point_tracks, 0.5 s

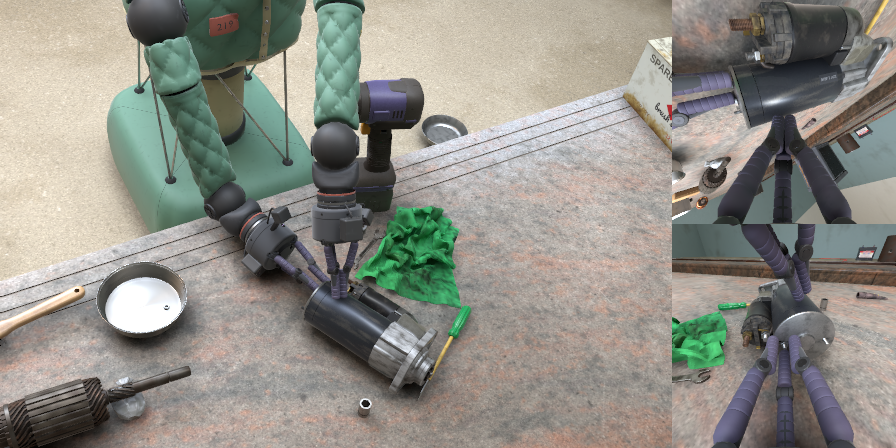R -30 108 1457, 72 61 -32, -47 10 -87, 15. L 4 113 1384, 2 98 20, 100 -1 -7, 2. Camera 1648, 11 -66 -74
0: (270.3, 242.0, 1.496)
1: (322.7, 282.7, 1.472)
2: (312.9, 286.0, 1.442)
10: (335.9, 220.1, 1.360)
11: (344.0, 290.4, 1.384)
12: (331.0, 290.4, 1.385)

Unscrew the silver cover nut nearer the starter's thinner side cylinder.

0: (270.6, 242.7, 1.495)
1: (321.0, 284.3, 1.466)
2: (315.5, 286.1, 1.448)
10: (335.0, 222.6, 1.366)
11: (342.5, 292.3, 1.391)
12: (330.7, 292.4, 1.392)
